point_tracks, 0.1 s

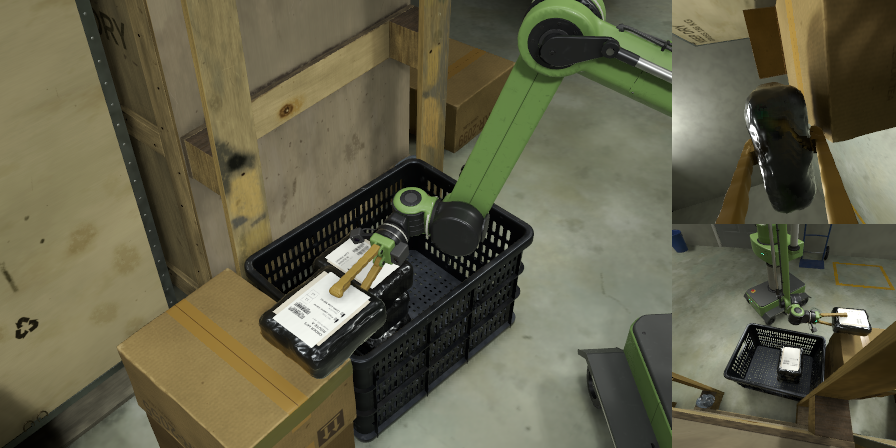R 10 149 1444, -56 68 -47, 14 64 75, 76. Camera 1614, -6 -73 -68
0: (375.0, 257.7, 1.500)
1: (336.9, 288.1, 1.408)
2: (344.1, 317.1, 1.480)

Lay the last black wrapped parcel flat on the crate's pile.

0: (375.2, 257.3, 1.499)
1: (337.9, 289.9, 1.413)
2: (343.1, 313.4, 1.469)
